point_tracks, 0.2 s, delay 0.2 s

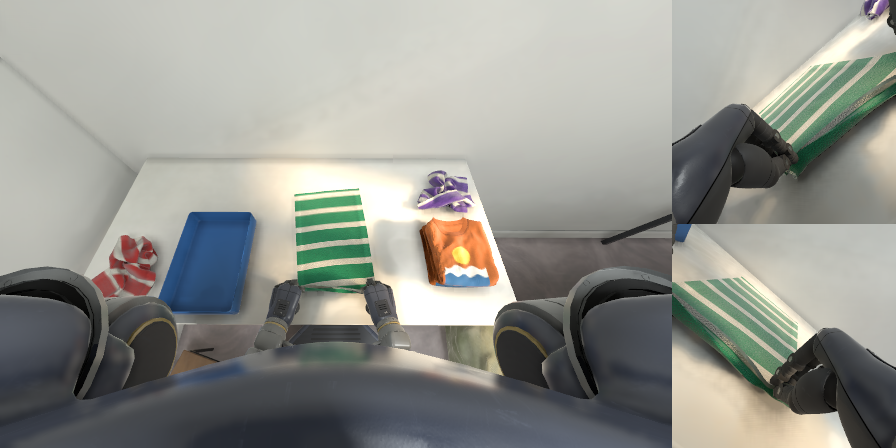R 91 205 682, -9 4 99, -18 -98 2, 0, tips 13 43 124, 22 50 126, 4 53 126, -13 47 122, -27 49 109. L -109 203 681, 10 3 99, -20 98 -1, 0, tips 13 -51 121, 22 -50 125, 2 -48 126, -13 -47 122, -27 -49 109. Base. Head 0 62. Camera 731, 0 -47 -88
0: (375.9, 303.0, 0.563)
1: (365.6, 293.6, 0.682)
2: (364.4, 287.1, 0.682)
3: (0.013, 0.043, 0.124)
4: (0.022, 0.050, 0.126)
5: (0.004, 0.053, 0.126)
6: (-0.013, 0.047, 0.122)
7: (-0.027, 0.049, 0.109)
10: (286.8, 302.9, 0.562)
11: (298.4, 293.1, 0.681)
12: (299.7, 286.7, 0.681)
13: (0.013, -0.051, 0.121)
14: (0.022, -0.050, 0.125)
15: (0.002, -0.048, 0.126)
16: (-0.013, -0.047, 0.122)
17: (-0.027, -0.049, 0.109)
base: (0.000, 0.000, 0.000)
head: (-0.001, 1.081)

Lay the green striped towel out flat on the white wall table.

0: (377.5, 308.1, 0.558)
1: (366.4, 294.7, 0.678)
2: (365.3, 288.3, 0.677)
3: (0.020, 0.079, 0.103)
4: (0.018, 0.029, 0.114)
5: (0.005, 0.041, 0.120)
10: (284.7, 311.0, 0.551)
11: (297.7, 295.1, 0.671)
12: (298.8, 288.8, 0.669)
13: (0.019, -0.077, 0.105)
14: (0.019, -0.028, 0.114)
15: (0.005, -0.037, 0.119)
